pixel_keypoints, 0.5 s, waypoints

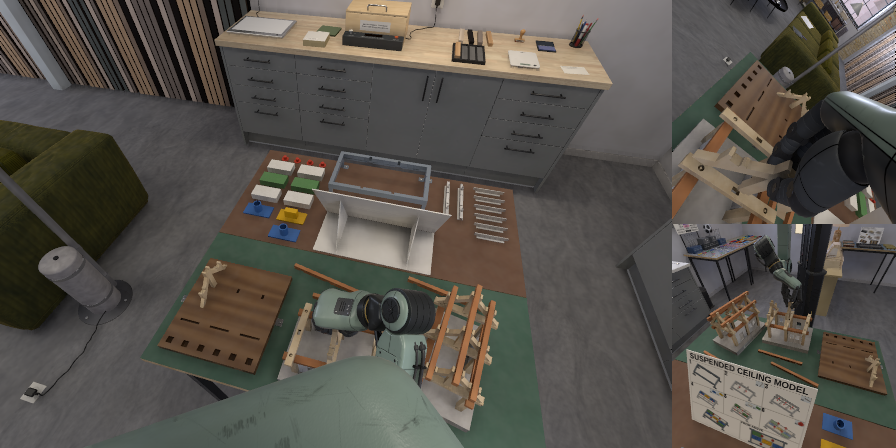R 0 236 753, 2 47 88, -95 -26 16, 7, tips 19 42 148, 31 67 150, 8 69 150, -13 52 68. Base. Head 72 50. Camera 948, 0 -65 -76

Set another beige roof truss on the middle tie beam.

R499638504503657505495652503t502515495i497492497m500493497r500499500 B500500500 E499500
